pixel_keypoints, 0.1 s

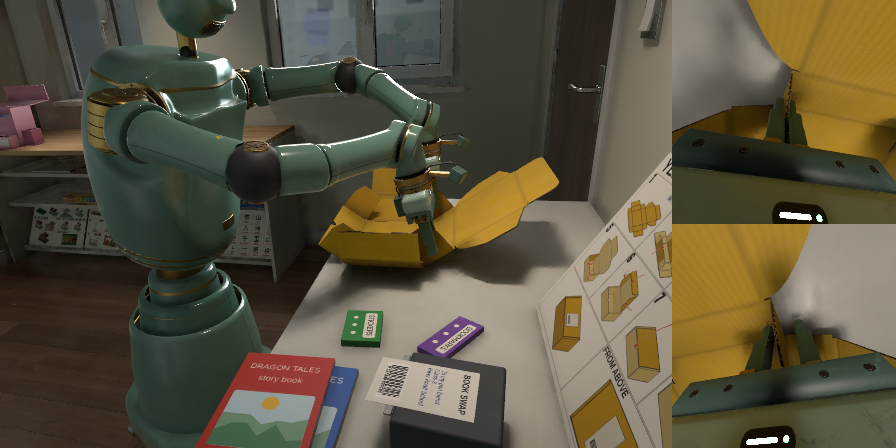R 188 42 911, 32 90 29, -23 37 -90, 28. L 243 -51 1134, 22 92 32, -24 37 -90, 2. Base. Camera 440, -6 -93 -37

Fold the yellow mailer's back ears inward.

R584443496592522502591538502 L585397503597469504597466498 B500500500
